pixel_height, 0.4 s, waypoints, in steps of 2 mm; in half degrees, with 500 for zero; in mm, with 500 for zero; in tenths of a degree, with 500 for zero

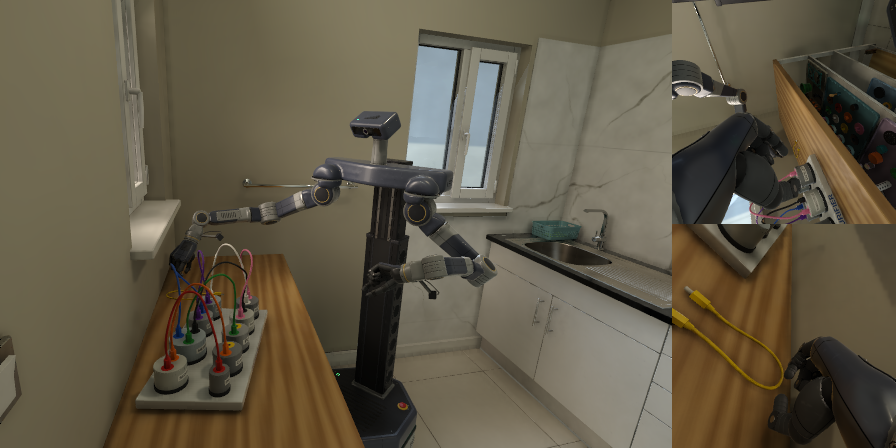R -573 622 1389, -20 98 2, -10 0 -99, 11, tips 18 29 106, 17 65 107, 7 44 74, -10 40 66, -21 39 60. L 136 524 1132, -82 55 -17, 20 0 -98, 19, tips 15 -23 124, 15 -70 125, 6 -44 74, -10 -40 66, -21 -40 60. Base. Camera 1504, 2 26 97, 100 -6 0

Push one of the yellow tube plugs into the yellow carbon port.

R181280431500500501501t500500500i500500500m500500500r500500499l500500500 L367290490500500500499t500501500i500500500m500501500r500500499l500500499 B500500500
